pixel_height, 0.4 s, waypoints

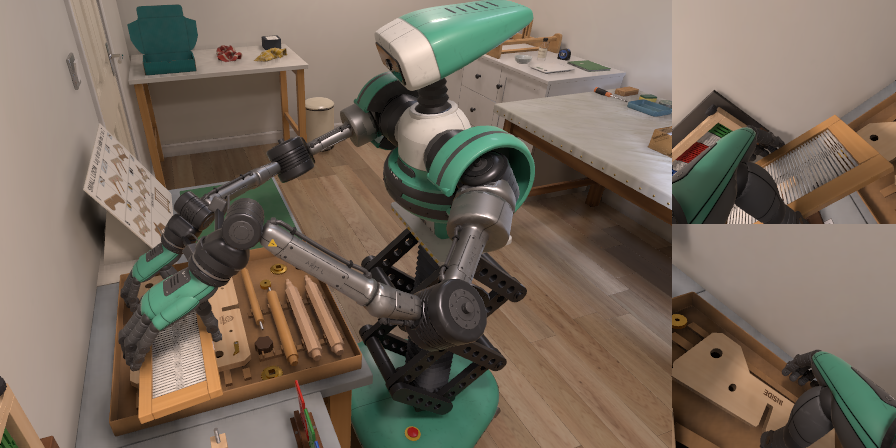R -370 668 735, 0 100 0, -94 0 -34, 78, tips 15 1 124, 21 93 126, 4 93 125, -12 94 122, -28 93 108. L -234 513 480, -6 100 -3, 94 7 34, 96, tips 14 10 123, 21 -102 125, 4 -101 126, -13 -101 122, -28 -98 105. Base. Camera 750, 0 54 84, 100 0 0

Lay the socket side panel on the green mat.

R163323027499500500499t500500500i500500500m500500500r500500500l500502500 L175341238500500500487t499479504i500508502m501512501r501508501l500499500 B500500500
